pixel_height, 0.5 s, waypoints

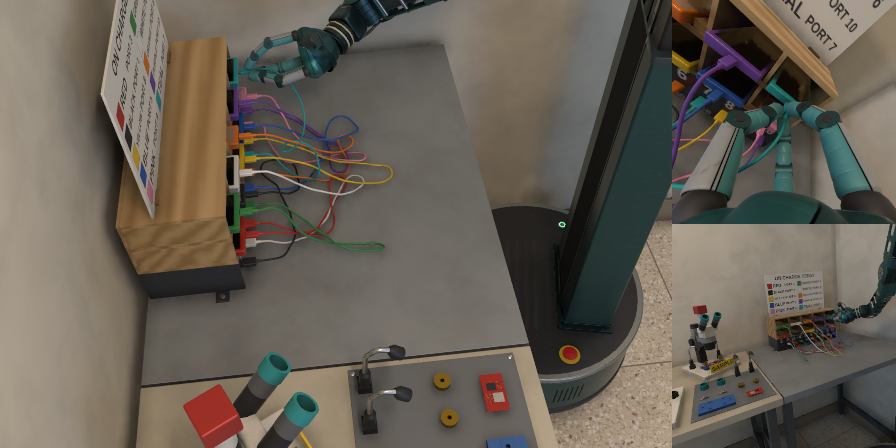R -208 906 1097, -97 19 -17, -20 -15 97, 5, tips 0 -10 154, 10 6 155, -10 6 153. Base. Camera 1058, -5 78 62, 100 6 0

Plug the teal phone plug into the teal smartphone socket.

R252069153500500500495t500502499i497498499m503498499 B500500500
